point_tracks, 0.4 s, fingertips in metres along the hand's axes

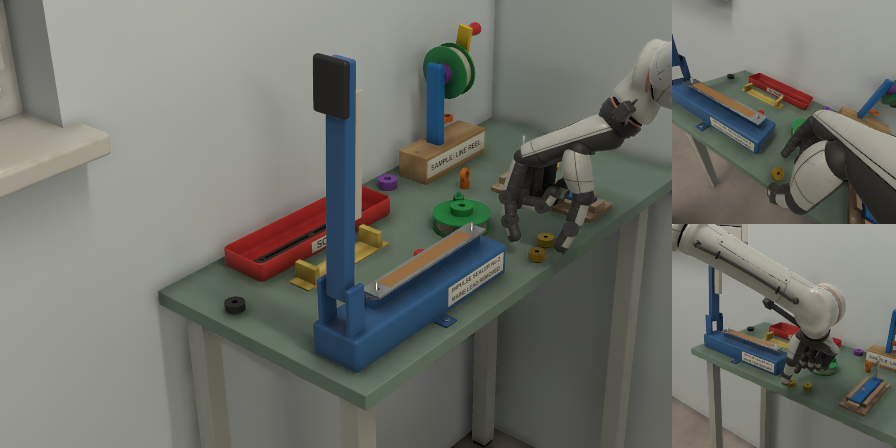R 298 15 1648, -15 97 18, -84 -22 50, 31, tips 21 30 176, 21 103 178, 9 62 106, -14 57 94, -31 55 85. Camera 831, -4 -89 -46
0: (552.1, 153.2, 1.626)
1: (553.6, 237.3, 1.635)
2: (521.4, 229.6, 1.661)
3 thumb: (0.021, 0.030, 0.176)
4 index: (0.021, 0.103, 0.178)
5 middle: (0.009, 0.062, 0.106)
6 ring: (-0.014, 0.057, 0.094)
7 little: (-0.031, 0.055, 0.085)

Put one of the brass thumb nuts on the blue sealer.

0: (551.7, 154.6, 1.628)
1: (552.9, 238.5, 1.637)
2: (521.4, 230.9, 1.662)
3 thumb: (0.021, 0.032, 0.176)
4 index: (0.021, 0.101, 0.178)
7 little: (-0.030, 0.055, 0.085)
